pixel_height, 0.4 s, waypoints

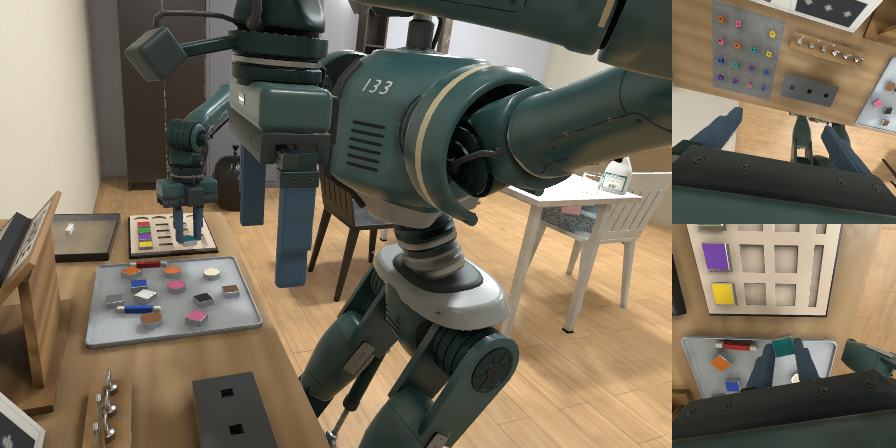R -275 395 932, 1 100 -1, 80 0 60, 27. L -41 146 355, 0 100 0, -37 0 93, 110. Base. Camera 455, 3 34 94, 100 -9 0

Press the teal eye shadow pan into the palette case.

R168228054501523500491 L268236309
